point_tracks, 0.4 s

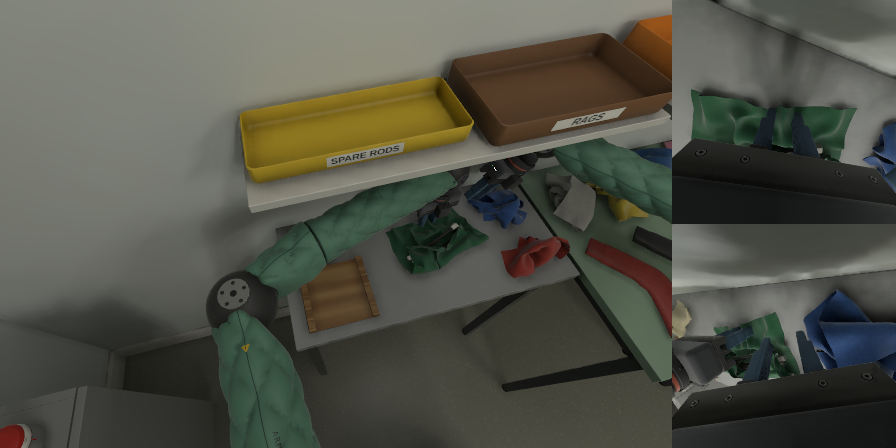R 371 -80 840, -41 52 75, 84 -9 53, 34. L 249 -11 863, 2 52 85, 94 -31 16, 23. Base. Camera 748, -3 -52 -85
0: (511.6, 163.3, 0.750)
1: (467.8, 193.5, 0.826)
2: (480.2, 192.6, 0.855)
10: (437.2, 192.3, 0.760)
11: (433.2, 216.5, 0.866)
12: (419.1, 221.3, 0.859)
base: (0.000, 0.000, 0.000)

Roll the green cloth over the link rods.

10: (437.4, 192.7, 0.762)
11: (435.5, 216.2, 0.869)
12: (416.9, 222.5, 0.859)
